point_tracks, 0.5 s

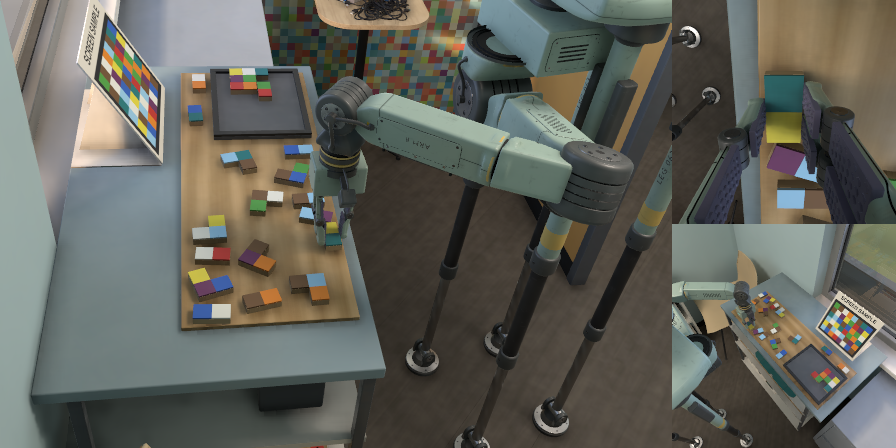R -7 7 1253, -8 74 67, -98 7 -20, 27. Base. Camera 879, 9 -74 -66
0: (336.7, 171.7, 1.173)
1: (344.1, 226.3, 1.258)
2: (317.2, 228.2, 1.248)
base: (0.000, 0.000, 0.000)

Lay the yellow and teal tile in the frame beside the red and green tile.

0: (329.5, 137.9, 1.181)
1: (334.5, 197.1, 1.259)
2: (313.2, 193.7, 1.261)
